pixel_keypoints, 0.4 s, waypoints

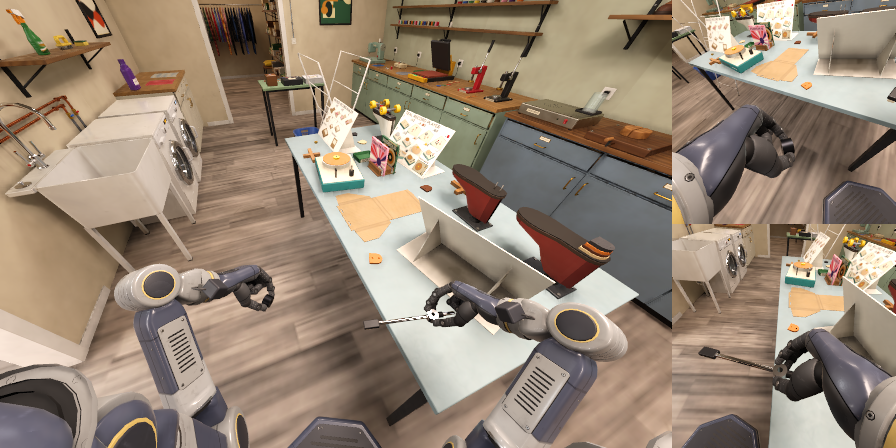R 225 205 510, -53 65 55, -8 -68 73, 16, tips 15 30 124, 24 61 126, 6 62 125, -10 43 56, -22 42 51. L -166 182 535, 40 75 52, -31 65 -70, 9, tips 14 -31 124, 15 -65 125, 7 -45 63, -10 -43 55, -22 -42 50. Base. Camera 737, 0 -73 -69

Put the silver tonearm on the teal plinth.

R643594501598639512595626491t503521493i498487495m500489495r500500500l500500500 L398563501428617507432606495t502482494i503518494m500500501r500500500l501500500 B577596434
